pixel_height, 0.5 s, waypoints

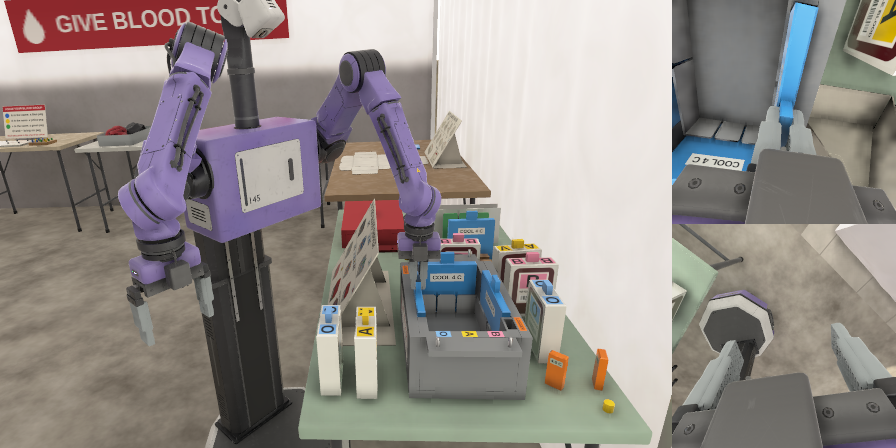R -278 401 636, 0 100 0, -69 0 -72, 94. L 170 532 970, -1 100 0, -100 -1 8, 12. Base. Camera 724, -2 36 93, 100 5 0

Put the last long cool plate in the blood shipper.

R177320323 L417282191500500500522 B500500500
